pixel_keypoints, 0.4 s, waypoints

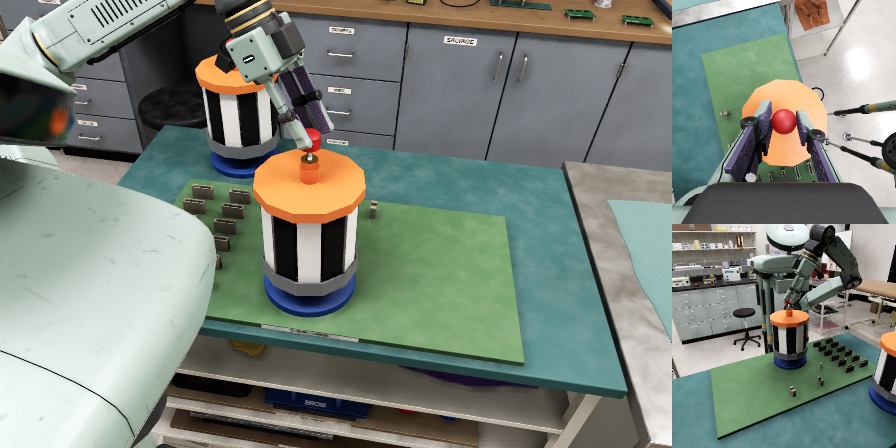R -39 -131 725, 43 80 41, -42 58 -69, 31. Base. Camera 693, 3 -76 -65

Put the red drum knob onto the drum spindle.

R430241504474356489468366519
